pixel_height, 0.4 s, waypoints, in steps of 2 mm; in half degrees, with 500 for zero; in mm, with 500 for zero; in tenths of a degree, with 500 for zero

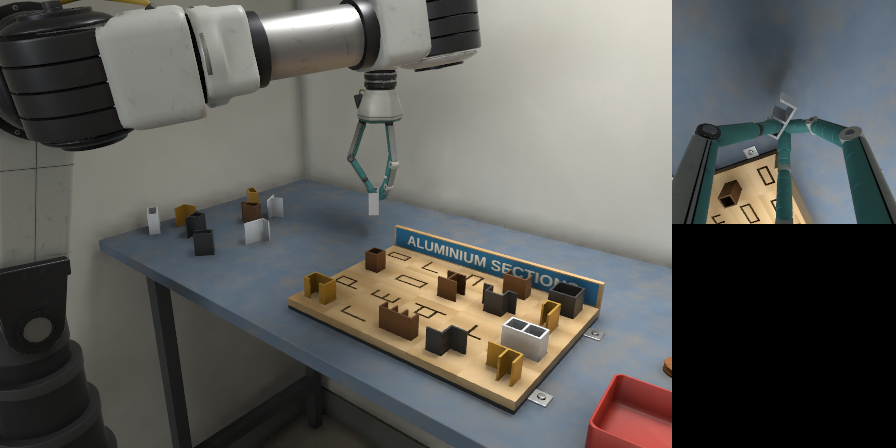R 80 320 1021, 0 100 0, 100 0 -7, 0, tips 0 -8 199, 5 3 200, -5 3 199. Base. Camera 1217, -1 35 94, 100 2 0

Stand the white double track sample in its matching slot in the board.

R377199455500574500499t500509497i492493496m509492496 B500500500
